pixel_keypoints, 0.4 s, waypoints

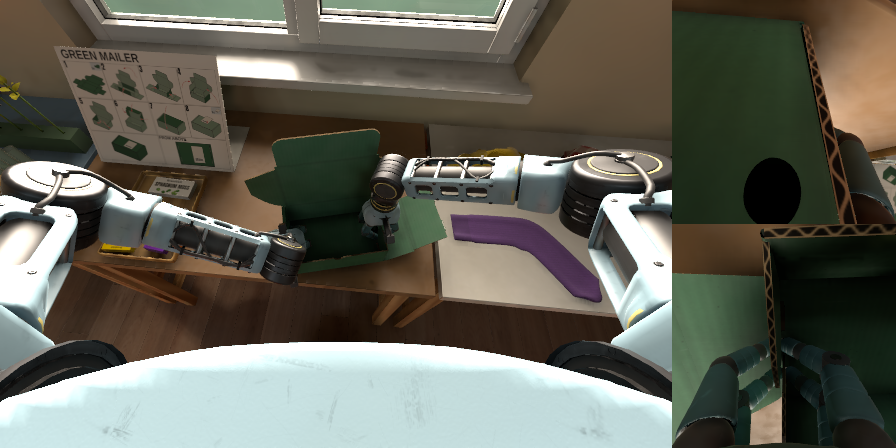R 104 15 719, 0 47 88, -99 11 -6, 0, tips 18 -12 130, 19 3 129, -19 7 130, -19 -8 131. L -121 33 698, -12 -14 98, -98 19 -10, 13, tips 18 14 129, 19 -15 128, -19 -10 130, -19 11 129. Base. Head 0 62. Camera 1443, 0 -47 -88

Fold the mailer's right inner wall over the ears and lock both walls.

R547463471552499476528504472t500471501i500532501m500529500r500470499 L449536509447517506456515505t501499500i500501500m500510496r500490496 B500500500 E499500
